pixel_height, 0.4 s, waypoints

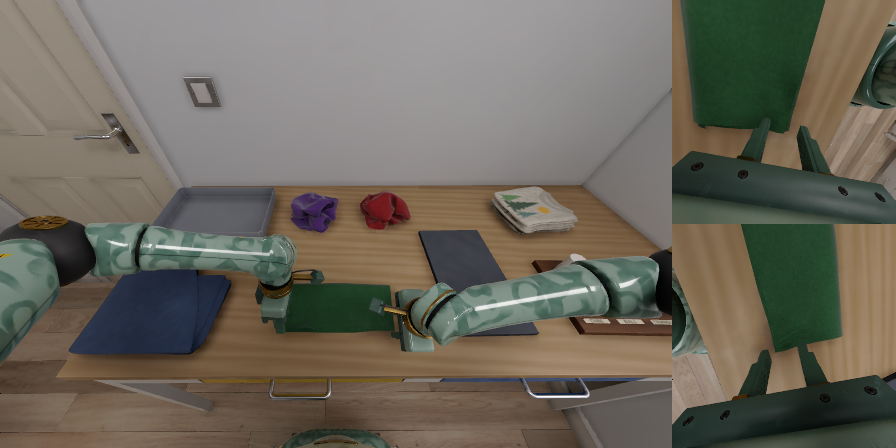R 140 554 212, -13 95 29, -1 -29 96, 38. L -129 560 224, -5 98 -17, -1 -17 -99, 38. Base. Head 0 46. Camera 598, 0 72 70, 100 0 0

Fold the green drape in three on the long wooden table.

R391310056481502491511 L283307054510500497510 B500500500
